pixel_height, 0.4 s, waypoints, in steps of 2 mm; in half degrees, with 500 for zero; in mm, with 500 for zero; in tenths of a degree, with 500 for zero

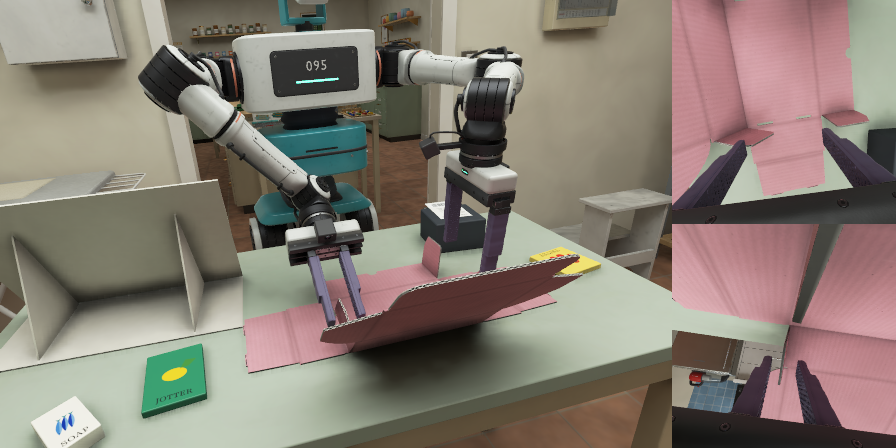R -11 359 513, 21 49 -85, 97 0 24, 35. L 210 323 629, -3 99 11, -25 -11 96, 109. Base. Camera 1230, -3 38 93, 100 7 0

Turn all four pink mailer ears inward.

R335281451506500501514 L466253449504501501501 B500500500
